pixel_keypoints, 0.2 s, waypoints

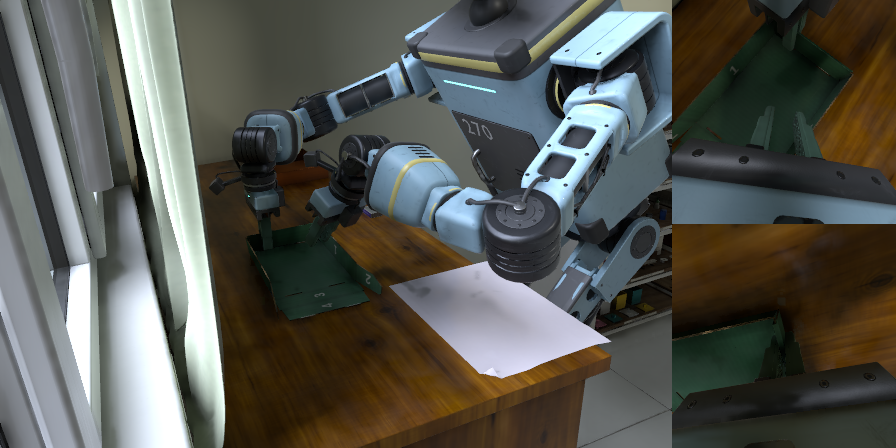R -145 38 1172, 6 92 38, -34 -34 88, 6. L -34 24 1070, -40 67 62, 68 -23 69, 26. Base. Camera 492, -6 -92 -38

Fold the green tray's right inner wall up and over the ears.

R424447501432531499429523504 L517442512492503504480511504 B500500500
